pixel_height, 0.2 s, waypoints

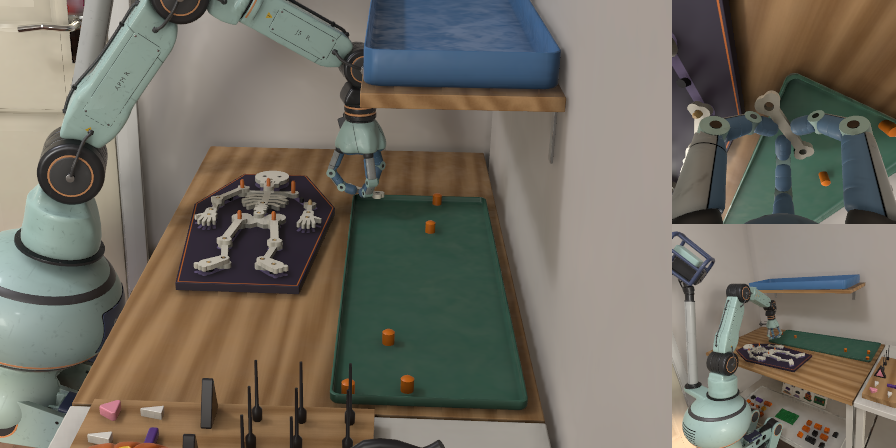R 52 708 1851, 2 100 -1, 99 -3 -17, 14, tips 0 -15 132, 15 8 133, -12 6 132. Base. Camera 745, 0 38 92, 100 -1 0

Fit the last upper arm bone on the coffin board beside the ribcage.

R333188046501521501498t500500500i498499499m501501500
